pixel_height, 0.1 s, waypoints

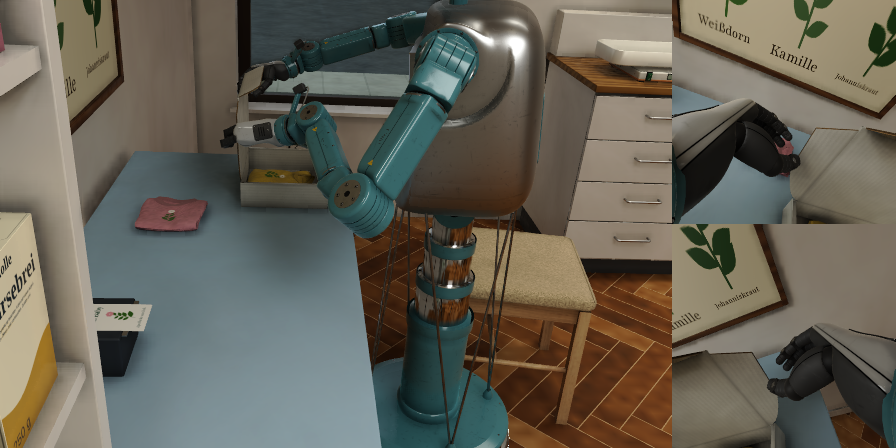R -216 506 1844, -33 47 -82, -93 0 37, 25, tips 15 27 124, 21 67 125, 4 67 125. L -196 506 1452, -41 47 78, 88 0 47, 24, tips 15 -27 124, 21 -67 125, 4 -66 125. Base. Camera 710, 2 44 90, 100 -5 0

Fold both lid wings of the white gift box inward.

R248092204503499502499t500500500i500500500m500500500 L238136204500500500501t500499500i500501500m500501500 B500501500
